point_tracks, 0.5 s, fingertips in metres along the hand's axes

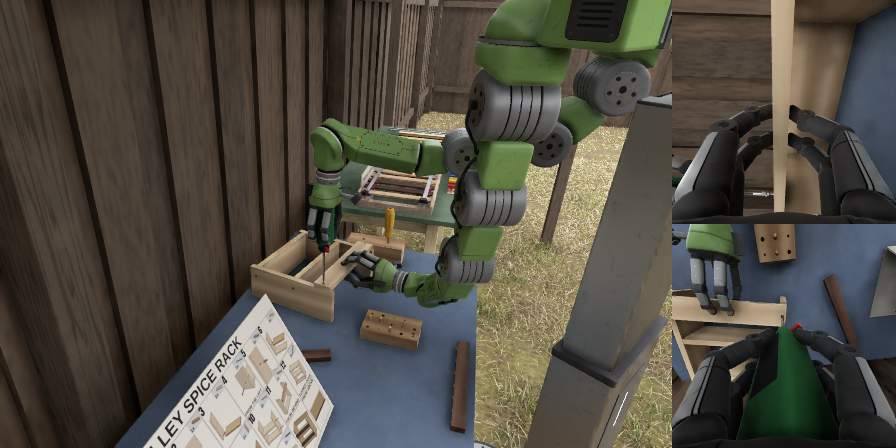R -30 31 1156, -7 90 43, -37 37 -85, 17, tips 20 -16 144, 18 18 145, -18 18 146, -18 -18 145. L 35 123 1327, -88 -23 42, -3 90 44, 8, tips 18 9 145, 18 -15 146, -18 -15 146, -18 9 145. Base. Camera 790, 3 -90 -43
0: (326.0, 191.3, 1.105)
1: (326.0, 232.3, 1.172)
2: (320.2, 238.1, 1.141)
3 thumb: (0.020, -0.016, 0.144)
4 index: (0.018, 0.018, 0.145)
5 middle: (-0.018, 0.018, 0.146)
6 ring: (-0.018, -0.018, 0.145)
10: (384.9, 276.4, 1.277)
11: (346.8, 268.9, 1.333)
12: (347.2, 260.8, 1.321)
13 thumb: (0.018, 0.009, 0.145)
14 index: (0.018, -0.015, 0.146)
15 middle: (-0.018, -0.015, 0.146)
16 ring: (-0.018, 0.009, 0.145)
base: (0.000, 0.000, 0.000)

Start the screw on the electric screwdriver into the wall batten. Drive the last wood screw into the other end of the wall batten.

0: (326.3, 196.4, 1.112)
1: (325.3, 237.9, 1.173)
2: (321.8, 241.5, 1.153)
3 thumb: (0.019, 0.013, 0.127)
4 index: (0.019, -0.024, 0.117)
5 middle: (-0.017, -0.023, 0.122)
6 ring: (-0.017, 0.022, 0.122)
10: (384.9, 278.6, 1.277)
11: (346.9, 270.5, 1.333)
12: (347.1, 264.6, 1.324)
13 thumb: (0.018, -0.021, 0.125)
14 index: (0.018, 0.032, 0.113)
15 middle: (-0.018, 0.031, 0.113)
16 ring: (-0.018, -0.031, 0.114)
